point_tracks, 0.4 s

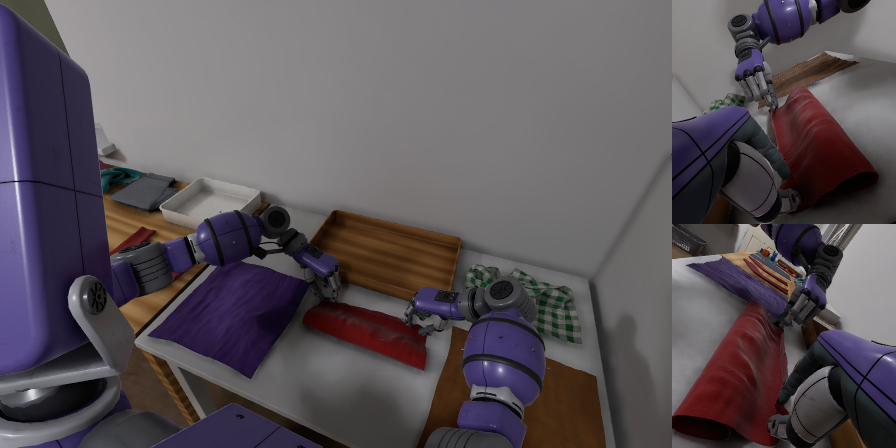R 178 228 778, -21 69 69, -81 -52 28, 6, tips 15 31 124, 16 61 126, 6 44 70, -10 41 62. L -22 179 854, 19 90 38, -90 1 43, 5, tips 15 -33 124, 16 -61 126, 7 -44 70, -10 -41 62. Base. Camera 1468, -3 -79 -61
0: (437.3, 296.1, 0.695)
1: (420.4, 329.3, 0.774)
2: (410.1, 322.3, 0.782)
3: (0.015, 0.031, 0.124)
4: (0.016, 0.061, 0.126)
5: (0.006, 0.044, 0.070)
6: (-0.010, 0.041, 0.062)
10: (315.6, 253.6, 0.808)
11: (321.6, 296.1, 0.859)
12: (330.7, 296.9, 0.848)
13: (0.015, -0.033, 0.124)
14: (0.016, -0.061, 0.126)
15: (0.007, -0.044, 0.070)
16: (-0.010, -0.041, 0.062)
base: (0.000, 0.000, 0.000)

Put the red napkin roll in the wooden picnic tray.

0: (440.8, 294.5, 0.699)
1: (426.7, 330.0, 0.775)
2: (410.5, 318.8, 0.787)
3: (0.015, 0.021, 0.124)
4: (0.015, 0.072, 0.126)
5: (0.006, 0.043, 0.074)
6: (-0.010, 0.040, 0.065)
10: (314.7, 250.9, 0.815)
11: (317.7, 292.9, 0.870)
12: (332.9, 294.2, 0.852)
13: (0.015, -0.021, 0.124)
14: (0.015, -0.072, 0.125)
15: (0.007, -0.044, 0.075)
16: (-0.010, -0.040, 0.065)
